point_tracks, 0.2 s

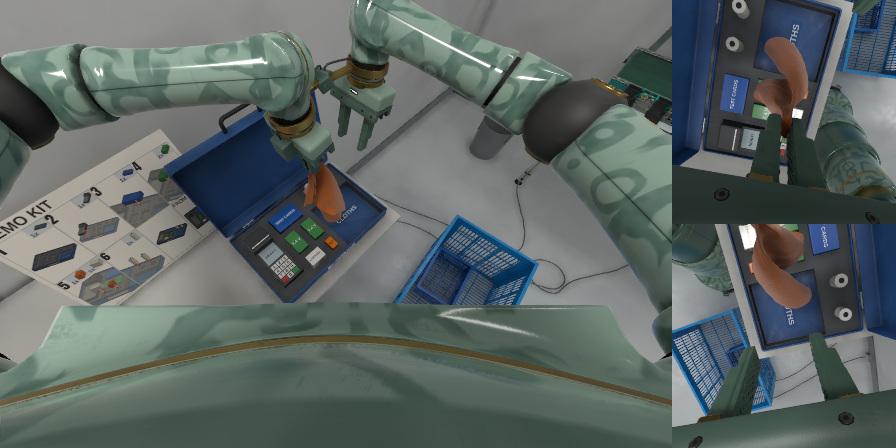R 35 -181 551, -12 55 82, -71 -63 32, 45. L -48 -115 514, 11 33 94, 71 63 -31, 8. Base. Head 0 63. Camera 742, 0 -45 -89
0: (363.6, 78.3, 0.452)
1: (363.1, 144.5, 0.540)
2: (340.4, 128.0, 0.561)
10: (294.4, 121.3, 0.402)
11: (315.2, 168.1, 0.510)
12: (305.5, 160.1, 0.519)
base: (0.000, 0.000, 0.000)
head: (-0.001, 1.100)

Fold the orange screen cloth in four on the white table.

10: (294.4, 121.3, 0.402)
11: (314.8, 167.7, 0.510)
12: (305.9, 160.4, 0.518)
